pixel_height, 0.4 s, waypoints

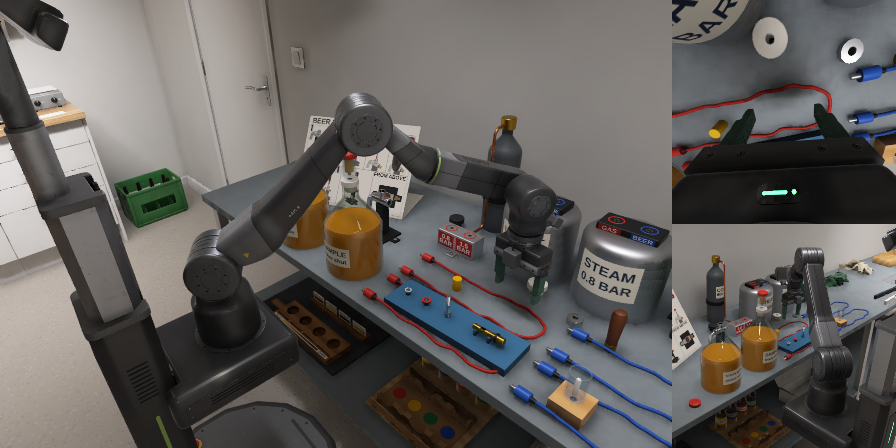R 361 647 798, 0 100 0, 53 0 -85, 85. Base. Camera 714, -4 49 87, 100 7 0

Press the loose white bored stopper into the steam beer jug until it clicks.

R528277072520461479485 B500500500
